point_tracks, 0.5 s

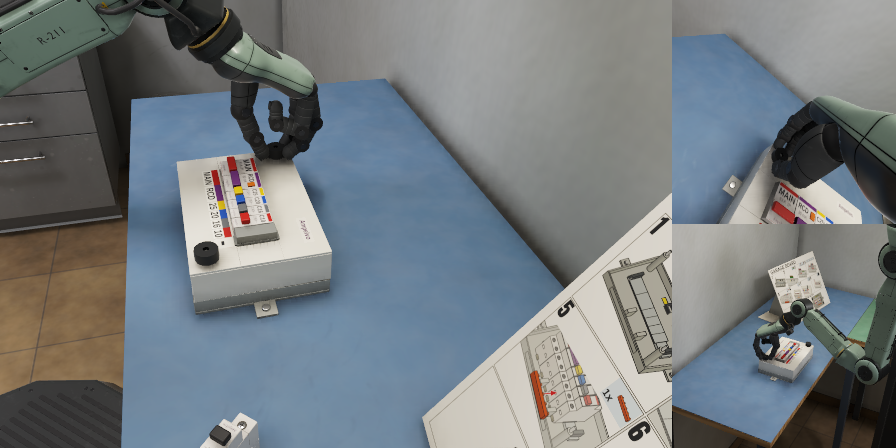R -81 -107 741, -4 79 61, 93 -19 31, 16, tips 18 37 148, 31 72 150, 8 71 149, -13 49 71. Base. Camera 451, 3 -79 -61
0: (272.0, 57.0, 0.668)
1: (262.1, 145.7, 0.736)
2: (287.7, 141.7, 0.747)
3: (0.018, 0.037, 0.148)
4: (0.031, 0.072, 0.150)
5: (0.008, 0.071, 0.149)
6: (-0.013, 0.049, 0.071)
base: (0.000, 0.000, 0.000)

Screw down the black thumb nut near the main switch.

0: (271.6, 57.2, 0.668)
1: (267.5, 143.6, 0.741)
2: (282.6, 144.2, 0.741)
3: (0.025, 0.071, 0.135)
4: (0.028, 0.056, 0.144)
5: (0.007, 0.055, 0.141)
6: (-0.013, 0.051, 0.068)
